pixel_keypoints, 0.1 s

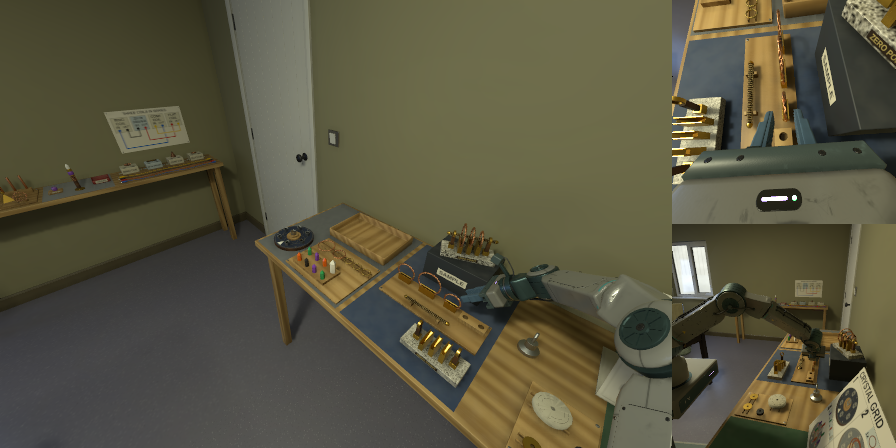R 420 227 814, -46 38 80, 73 -35 59, 28. Base. Camera 728, 0 -85 -53

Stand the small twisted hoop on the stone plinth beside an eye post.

R662598522623612523627602516 B500500500
